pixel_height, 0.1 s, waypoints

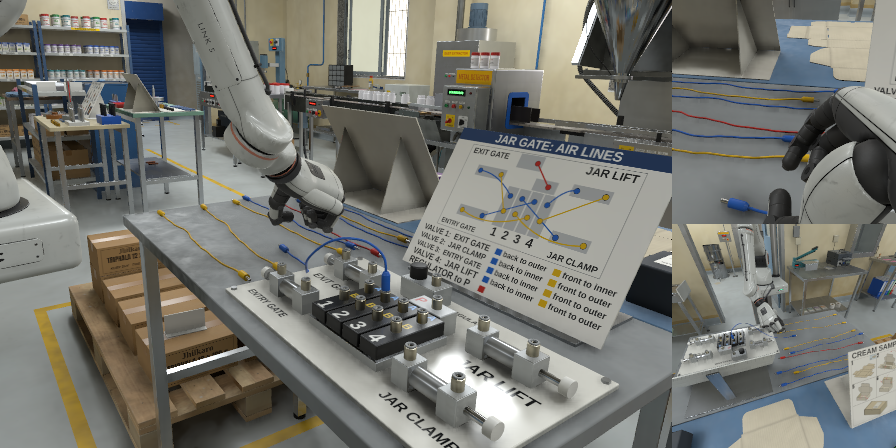R -70 304 1011, -26 82 51, 89 0 45, 11, tips 24 43 154, 25 90 156, 9 61 105, -14 57 94, -30 55 84. Base. Camera 390, 1 29 96, 100 -2 0

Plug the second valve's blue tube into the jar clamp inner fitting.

R292239039500501500499i500500500m500500500r500500499l499500500 B499499500
